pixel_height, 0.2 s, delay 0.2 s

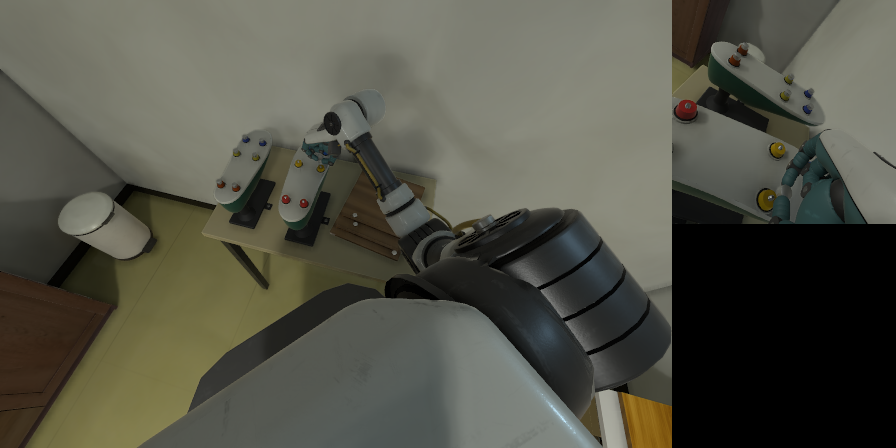R -44 576 511, -1 100 0, -90 -1 44, 3, tips 18 34 106, 18 58 108, 7 45 62, -10 43 56, -22 42 51. Base. Head -33 61. Camera 785, 0 88 48, 100 0 0

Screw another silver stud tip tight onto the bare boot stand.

R320163200500500500497t500505498i501495498m500500500r500499500l501499501 B500500500
